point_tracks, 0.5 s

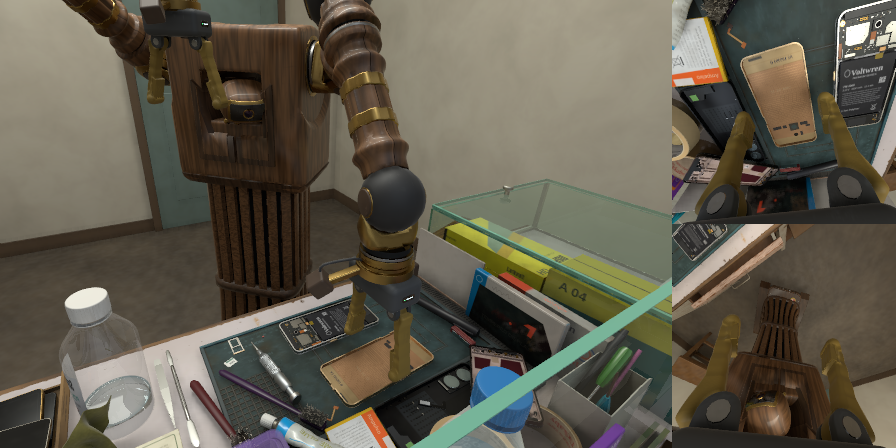R -236 -199 578, -4 90 42, -97 -14 20, 100. L 53 162 489, -4 90 43, -56 -38 74, 80. Camera 397, 4 -91 -42
0: (175.1, 10.0, 0.527)
1: (220.5, 99.9, 0.566)
2: (153.1, 94.8, 0.590)
10: (383.2, 267.5, 0.438)
11: (352.6, 322.0, 0.526)
12: (400.3, 368.6, 0.452)

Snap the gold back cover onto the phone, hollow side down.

0: (175.2, 10.1, 0.527)
1: (220.5, 100.0, 0.566)
2: (153.2, 94.8, 0.590)
10: (380.7, 282.2, 0.450)
11: (350.8, 333.7, 0.537)
12: (397.0, 380.9, 0.463)
